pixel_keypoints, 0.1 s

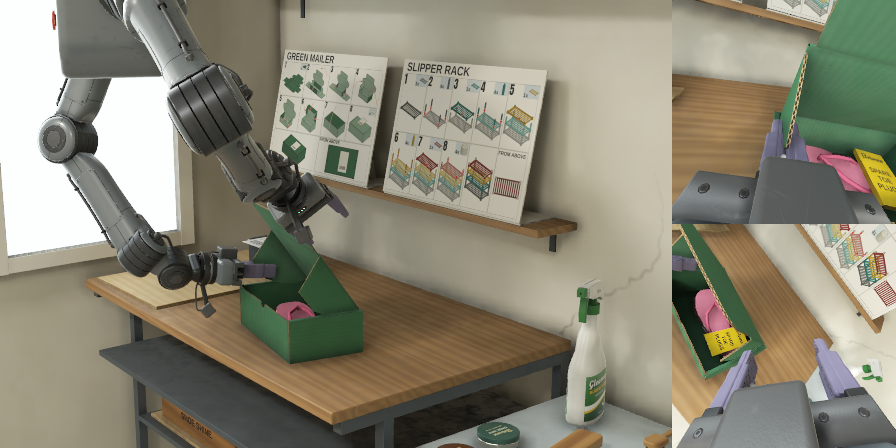R -22 -2 1853, 44 37 82, 78 -61 -14, 71. L -142 97 2156, 91 4 42, 40 19 -90, 6. Base. Camera 695, 0 -97 -23

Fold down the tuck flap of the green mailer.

R463438506473505503508453510 L378565500434569501431566499 B500500500
